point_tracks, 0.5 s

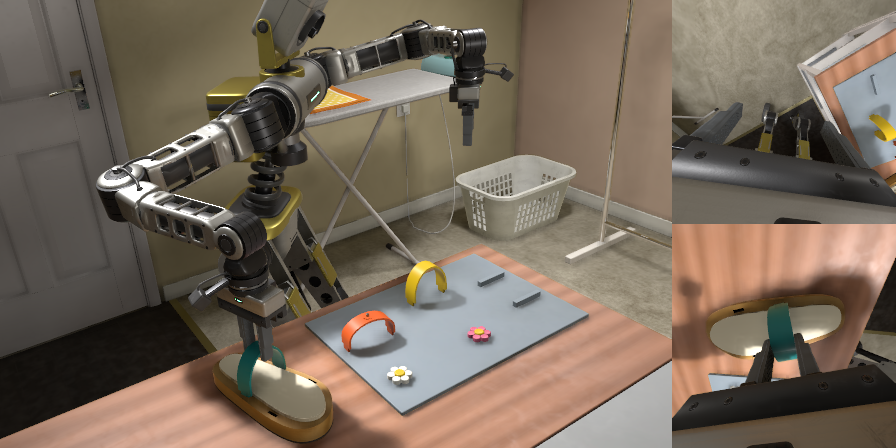R -129 206 1053, 7 90 43, -77 -22 59, 29. L 315 -219 1518, 7 90 43, -22 44 -87, 110. Base. Camera 733, -7 -90 -43
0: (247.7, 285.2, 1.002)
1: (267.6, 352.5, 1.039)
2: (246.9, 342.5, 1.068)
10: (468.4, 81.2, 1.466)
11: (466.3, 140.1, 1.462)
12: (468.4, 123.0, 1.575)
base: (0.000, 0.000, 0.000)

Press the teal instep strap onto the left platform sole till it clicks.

0: (250.0, 301.5, 1.015)
1: (267.4, 366.3, 1.055)
2: (251.2, 358.2, 1.078)
10: (468.4, 81.1, 1.466)
11: (466.3, 140.1, 1.461)
12: (468.3, 123.0, 1.575)
